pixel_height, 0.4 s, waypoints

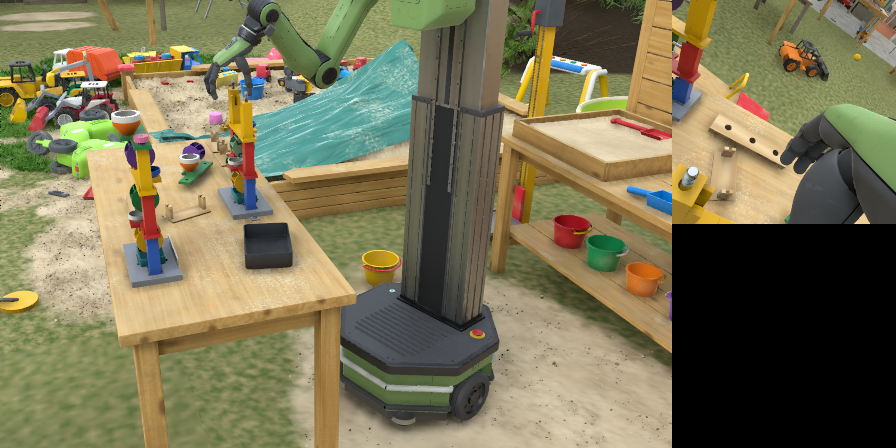R -265 460 1813, 5 100 0, -97 5 -25, 73, tips 15 3 125, 21 91 125, 4 91 125, -12 91 121. Base. Camera 776, 1 42 91, 100 -1 0

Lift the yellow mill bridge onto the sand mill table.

R242092315500486506499t500500500i500500499m500500500r500500500 B500500500
